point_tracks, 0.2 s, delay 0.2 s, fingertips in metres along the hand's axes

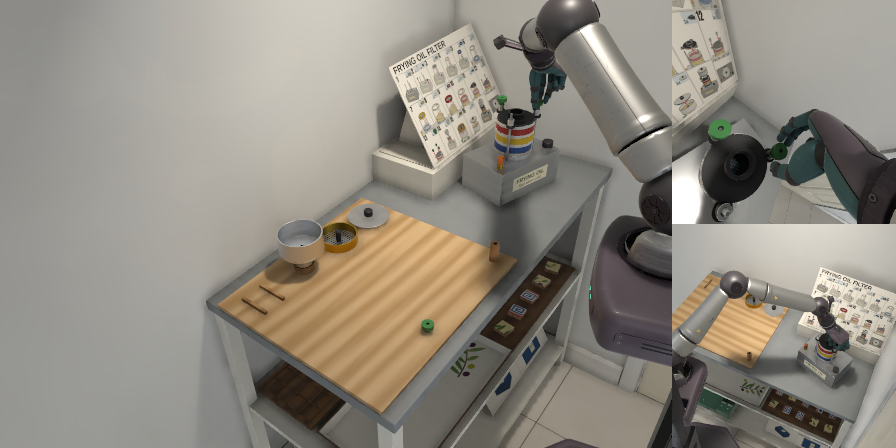R 537 -325 1489, 8 82 57, 63 -49 61, 32, tips 15 23 125, 24 70 125, 7 70 125, -10 40 64, -22 40 58. Base. Camera 1769, -8 -81 -59
0: (544.3, 55.2, 1.421)
1: (534.2, 103.5, 1.473)
2: (542.2, 96.6, 1.505)
3 thumb: (0.015, 0.023, 0.125)
4 index: (0.024, 0.070, 0.125)
5 middle: (0.007, 0.070, 0.125)
6 ring: (-0.010, 0.040, 0.064)
7 little: (-0.022, 0.040, 0.058)
base: (0.000, 0.000, 0.000)

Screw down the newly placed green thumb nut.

0: (543.3, 55.4, 1.420)
1: (542.2, 103.8, 1.469)
2: (532.7, 96.2, 1.511)
4 index: (0.024, 0.071, 0.125)
5 middle: (0.007, 0.069, 0.125)
6 ring: (-0.010, 0.040, 0.065)
7 little: (-0.021, 0.039, 0.059)
